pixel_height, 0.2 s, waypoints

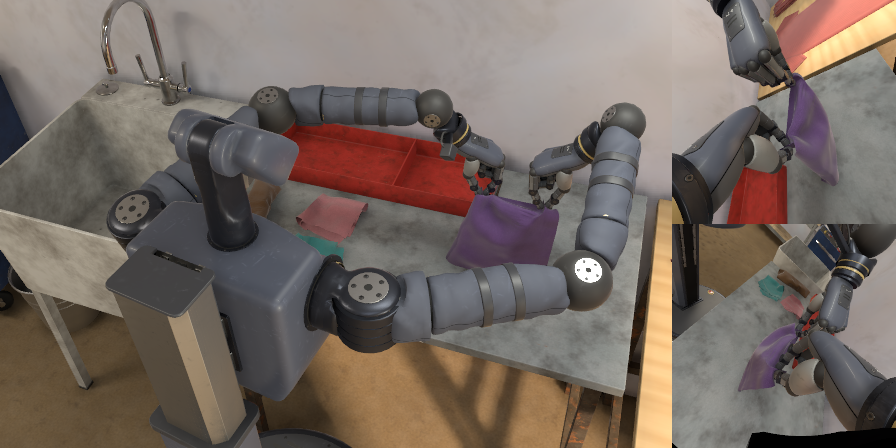R 354 920 1019, 2 100 -1, -92 2 39, 0, tips 17 40 123, 21 55 125, 7 45 63, -10 43 56, -22 42 51. L 243 939 1085, 0 100 0, -100 0 1, 0, tips 16 -41 122, 16 -55 124, 7 -45 63, -10 -43 56, -22 -42 51. Base. Camera 1141, -4 68 73, 100 6 0

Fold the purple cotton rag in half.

R545202221500500501500t500516494i499484492m500500500r499500500l500500500 L481189203500501500500t501489495i502514494m500500501r500501501l500500500 B500500500
